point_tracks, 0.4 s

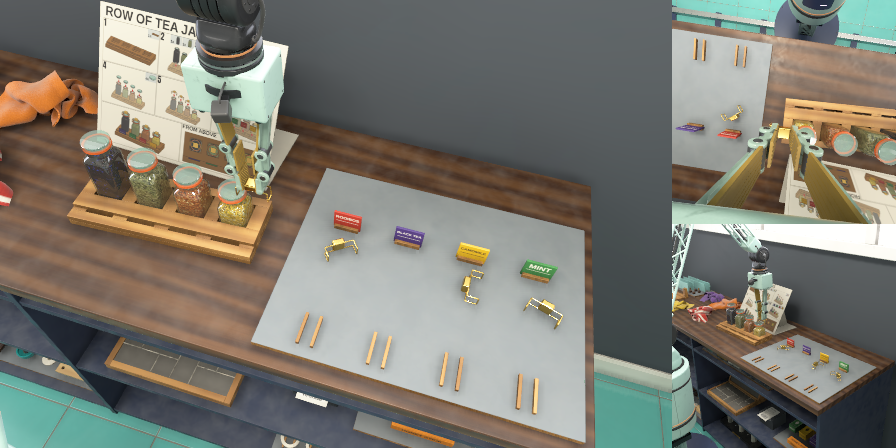R -147 -82 894, -1 62 78, -96 -22 16, 22. Base. Camera 1656, 4 -62 -78
0: (241.5, 122.2, 0.800)
1: (261.8, 178.3, 0.891)
2: (238.9, 173.3, 0.898)
base: (0.000, 0.000, 0.000)

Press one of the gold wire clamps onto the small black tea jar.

0: (182.6, 96.8, 0.800)
1: (204.8, 154.6, 0.893)
2: (187.2, 150.7, 0.897)
